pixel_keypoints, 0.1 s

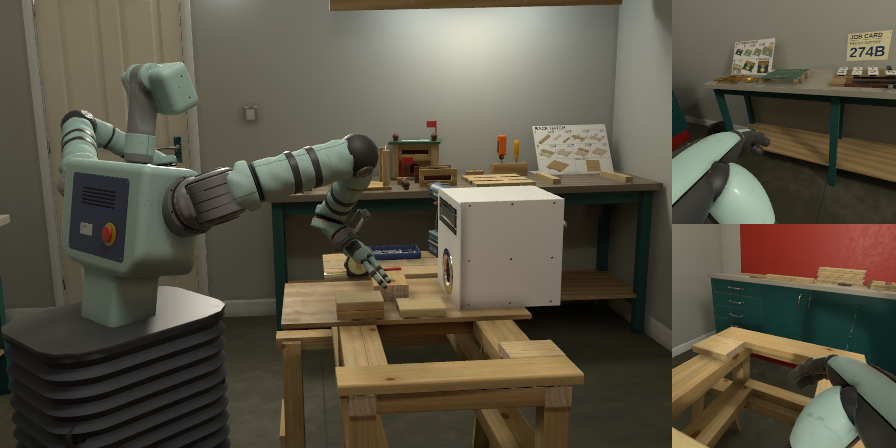R 114 125 1603, 67 73 14, 4 15 -99, 81, tips 13 -19 99, 17 98 99, 3 98 101. L -670 -43 2103, -44 70 56, 67 -16 73, 81, tips 13 31 89, 17 -110 90, 3 -111 91. Base. Camera 1337, -3 -98 -20

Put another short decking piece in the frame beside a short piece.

R497522518529569519532585520t500500500i500499501m500500500 L294435500t500500500
